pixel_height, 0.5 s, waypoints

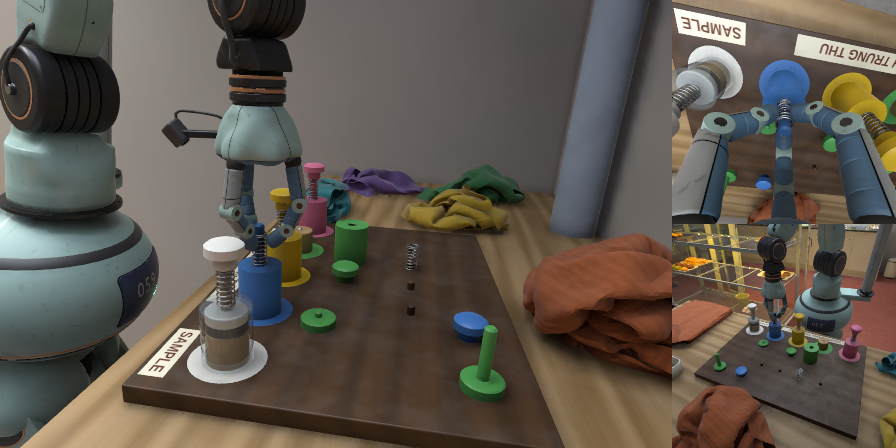R -82 179 497, 0 100 0, 48 0 87, 15, tips 0 -15 146, 14 8 146, -14 8 146. Base. Camera 297, 1 31 95, 100 -4 0

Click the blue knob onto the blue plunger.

R258234118500500500517t500491500i506504500m492504500 B500500500
